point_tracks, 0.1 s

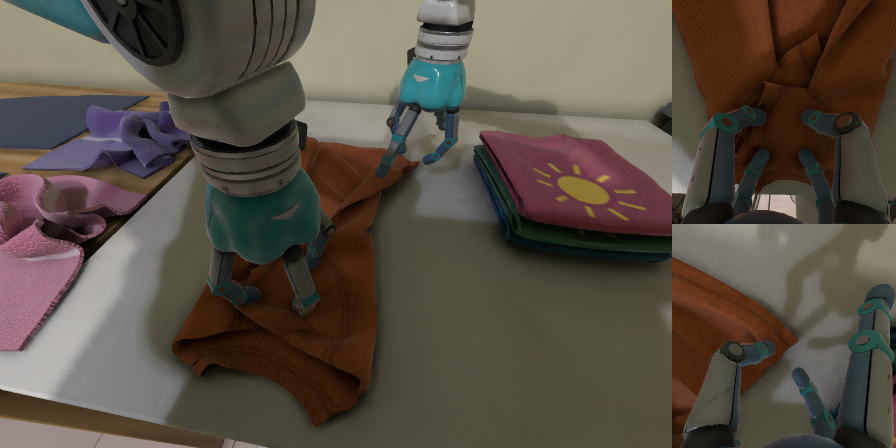R 125 -113 396, 0 70 72, 75 47 -46, 30, tips 0 -22 123, 94 0 111, 0 21 123, -96 0 108. L -54 52 255, -1 69 72, 81 -42 41, 52, tips 0 33 123, 33 0 123, 0 -33 123, -33 0 123. Base. Head 9 46. Camera 243, 0 -70 -72
0: (436.4, 62.6, 0.309)
1: (400.4, 145.4, 0.407)
2: (429.1, 156.3, 0.384)
3: (0.000, -0.022, 0.123)
4: (0.094, 0.000, 0.111)
5: (0.000, 0.021, 0.123)
6: (-0.096, 0.000, 0.108)
10: (256.6, 176.3, 0.169)
11: (312.0, 257.0, 0.270)
12: (247.7, 292.8, 0.241)
13: (0.000, 0.033, 0.123)
14: (0.033, 0.000, 0.123)
15: (0.000, -0.033, 0.123)
16: (-0.033, 0.000, 0.123)
base: (0.000, 0.000, 0.000)
head: (0.151, 0.799)

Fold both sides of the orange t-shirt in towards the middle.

0: (436.5, 62.3, 0.309)
1: (400.4, 145.3, 0.407)
2: (429.3, 156.2, 0.384)
3: (0.000, -0.021, 0.123)
4: (0.097, 0.000, 0.108)
6: (-0.097, 0.000, 0.109)
10: (244.5, 176.3, 0.171)
11: (304.0, 256.4, 0.273)
12: (239.3, 291.8, 0.243)
14: (0.034, 0.000, 0.123)
16: (-0.034, 0.000, 0.123)
